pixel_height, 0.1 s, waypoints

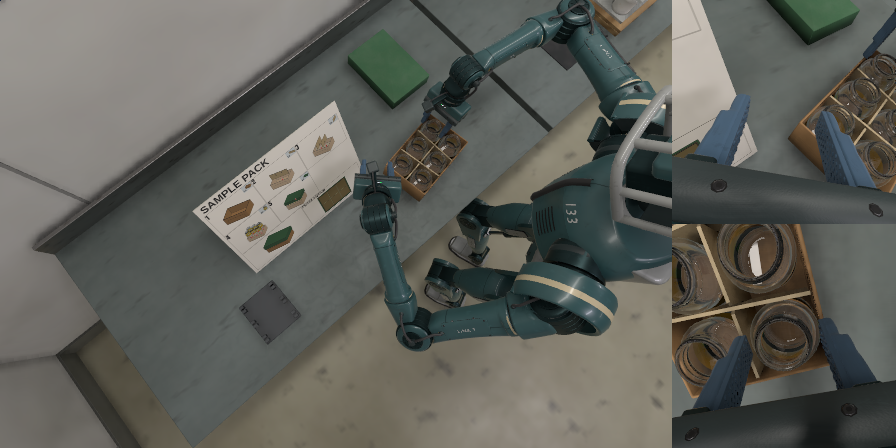R 282 1030 512, -14 98 -17, -71 2 70, 56. L 108 956 363, 8 59 81, 100 -1 -9, 55. Base. Camera 1121, 0 98 21, 100 0 0

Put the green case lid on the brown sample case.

R433125092500501499455 L376165165500500499500 B500500500
